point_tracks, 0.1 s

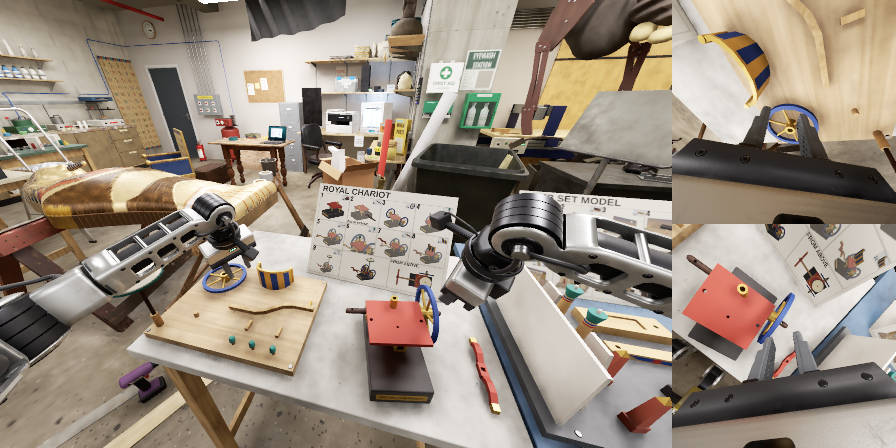R 216 127 422, 1 59 81, 66 -61 43, 26. L -261 119 602, -8 69 72, -72 46 -52, 38. Base. Camera 489, 0 -87 -49
0: (482.7, 261.5, 0.325)
1: (444.0, 299.5, 0.412)
2: (454.8, 281.4, 0.432)
10: (225.5, 238.6, 0.516)
11: (227.3, 273.4, 0.587)
12: (247.6, 261.4, 0.617)
base: (0.000, 0.000, 0.000)

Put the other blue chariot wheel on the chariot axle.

0: (482.9, 264.0, 0.328)
1: (446.6, 302.2, 0.414)
2: (453.6, 281.9, 0.437)
10: (217.6, 240.3, 0.535)
11: (216.5, 270.7, 0.610)
12: (237.9, 261.5, 0.637)
